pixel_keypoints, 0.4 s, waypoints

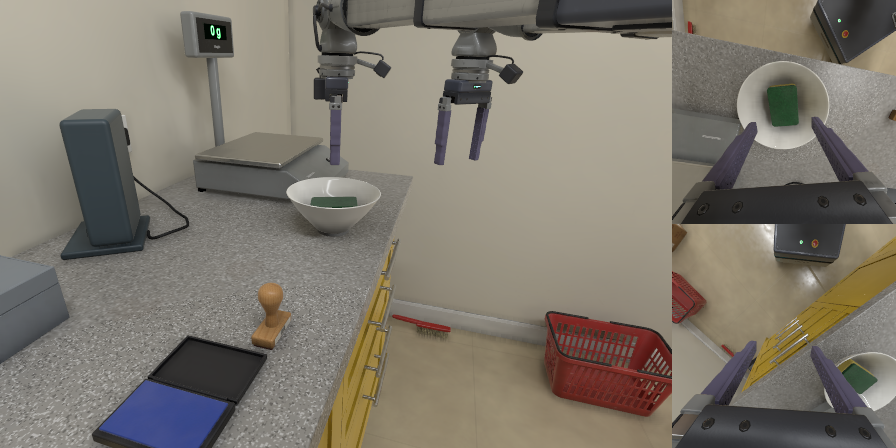R 234 -131 745, -2 91 40, -88 17 -45, 80. L -1 -138 746, -2 92 40, -1 40 -92, 80. Camera 341, 2 -91 -40

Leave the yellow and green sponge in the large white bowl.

done
